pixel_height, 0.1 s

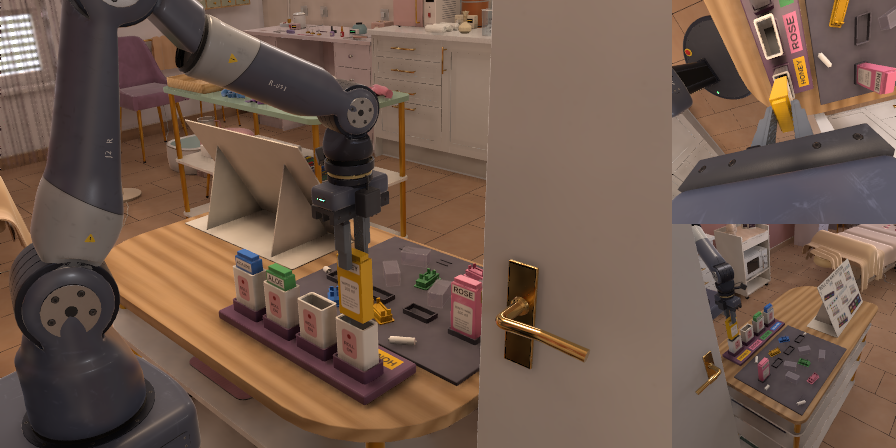R 4 429 917, 0 100 0, 73 0 68, 23. Base. Camera 647, -2 38 93, 100 5 0

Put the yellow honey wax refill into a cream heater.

R352262208500500500477 B500500500
